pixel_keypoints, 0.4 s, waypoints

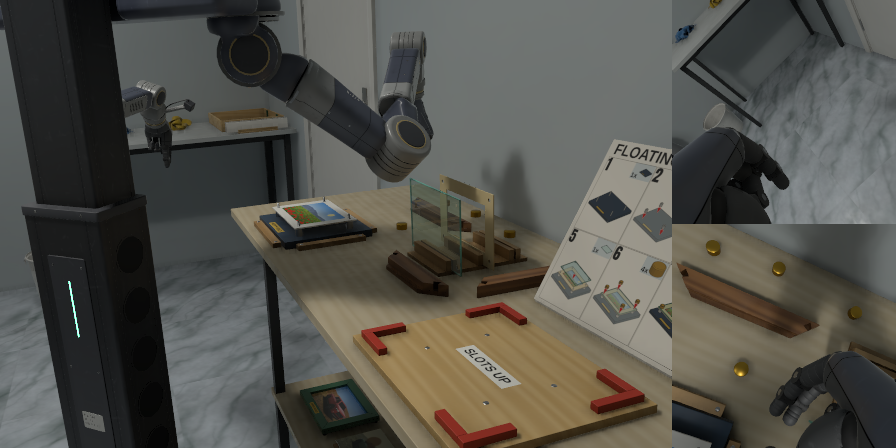R 132 -152 1447, -53 79 30, 84 45 30, 24, tips 15 27 124, 24 67 125, 7 67 125, -10 40 66, -22 39 60. L -504 -188 1956, 5 96 28, 17 27 -95, 25, tips 15 -19 125, 15 -75 126, 6 -43 74, -10 -40 66, -22 -39 60. Base. Camera 463, -5 -96 -28

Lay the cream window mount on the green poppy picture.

R624321396594398416613403418t500500500i500500500m500500500r500500500l500500500 L327345500332406502333403498t500500500i500500500m500500500r500500500l500500500
